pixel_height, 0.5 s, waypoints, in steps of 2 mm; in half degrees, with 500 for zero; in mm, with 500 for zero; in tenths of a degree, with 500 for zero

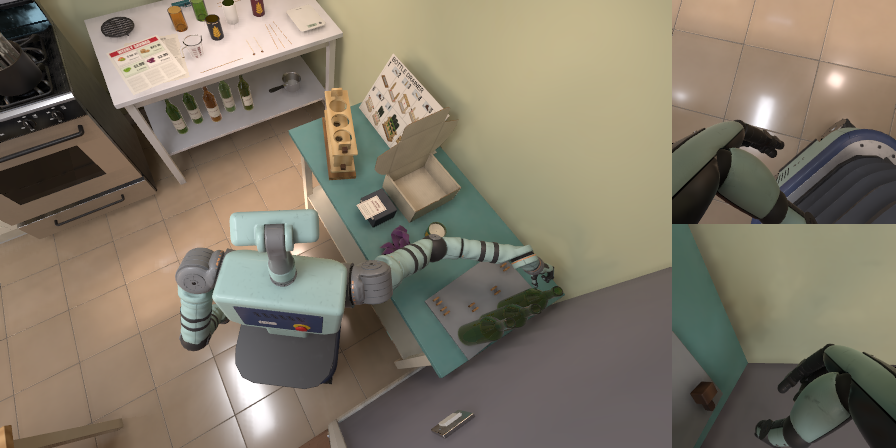R 791 1104 310, 30 80 -52, 93 -12 35, 21, tips 12 16 105, 13 62 105, 5 37 62. L -368 1568 265, 78 62 6, 62 -78 -8, 81, tips 13 10 103, 18 -89 104, 3 -90 105. Base. Camera 2036, 4 90 43, 100 -4 0

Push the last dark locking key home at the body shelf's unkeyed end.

R531285428504496495499t500500500i500501500m500500500 L243314234t500500500i500500500m500500500 B500500500
